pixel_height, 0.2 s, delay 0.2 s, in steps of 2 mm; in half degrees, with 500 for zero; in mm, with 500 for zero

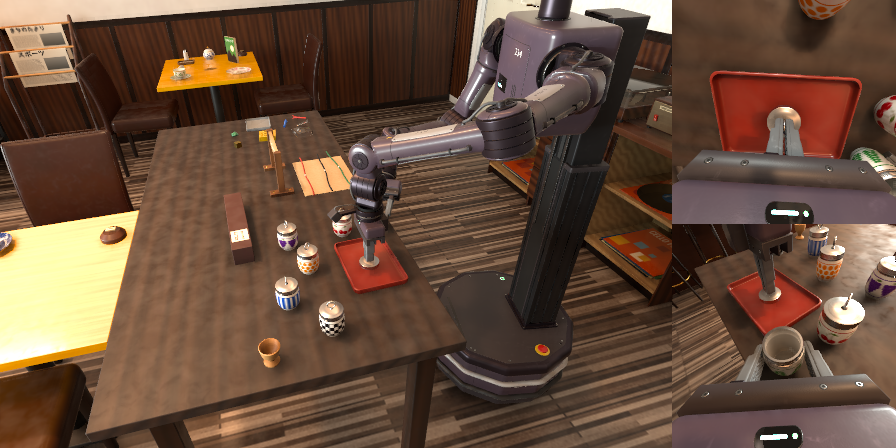R 83 685 1020, -26 59 -77, -95 -1 32, 53. L 56 690 860, 0 100 0, -23 0 97, 3. Camera 1502, -2 57 82, 100 4 0

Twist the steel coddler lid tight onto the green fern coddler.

R374218408500500500490 L367235432499505510497
